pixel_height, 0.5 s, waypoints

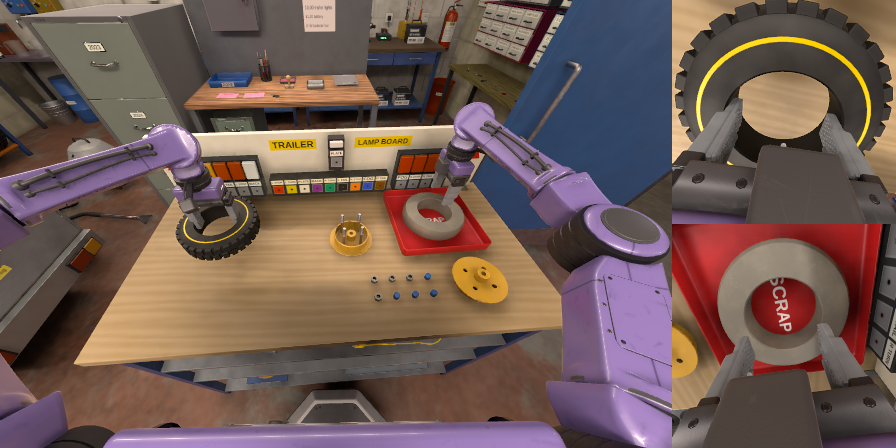R 322 442 526, 0 100 0, -11 0 99, 70. L -309 435 400, 0 100 -1, 100 0 9, 86. Base. Head -1 48. Camera 568, 0 74 67, 100 0 0

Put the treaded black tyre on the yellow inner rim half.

R442191126500500500500 L267210156501500500508 B500500500
